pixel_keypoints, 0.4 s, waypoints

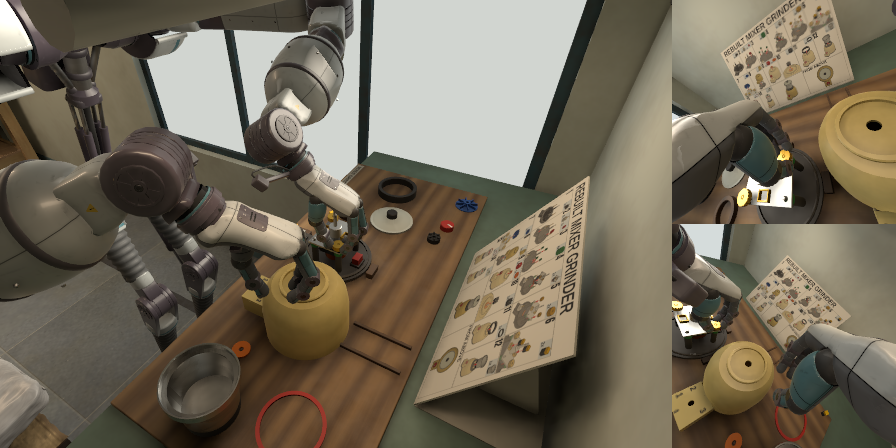R -90 97 578, 2 78 62, 100 -2 -1, 27, tips 22 34 153, 33 82 155, 9 82 155. L 2 38 786, 2 78 62, -99 -9 14, 14, tips 22 -42 153, 34 -75 155, 9 -76 154. Base. Camera 629, -2 -78 -62

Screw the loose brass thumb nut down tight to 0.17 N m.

R431502500425593500457592499t500500500i499500500m500500500 L499454503496521505504528499t503471488i497517494m499515494 B500499499
